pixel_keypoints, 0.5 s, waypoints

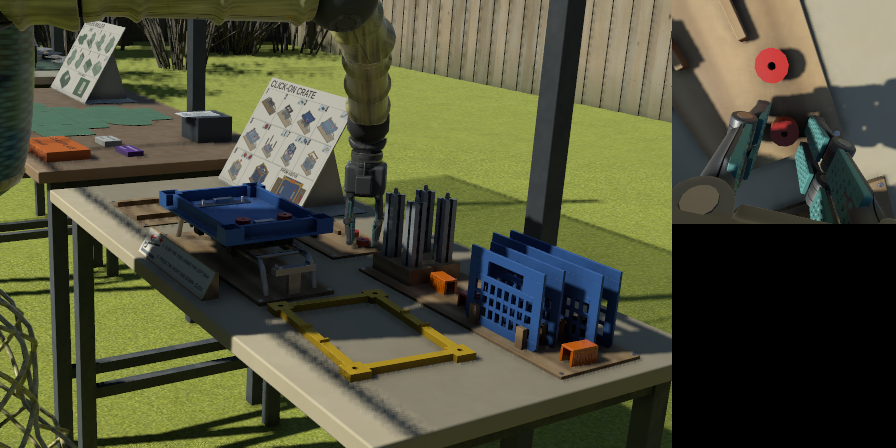R 55 21 1884, -4 96 26, 99 7 -11, 38. Base. Camera 562, 5 -96 -27

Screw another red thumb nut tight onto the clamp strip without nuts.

R529428501518512499534514501 B500500500
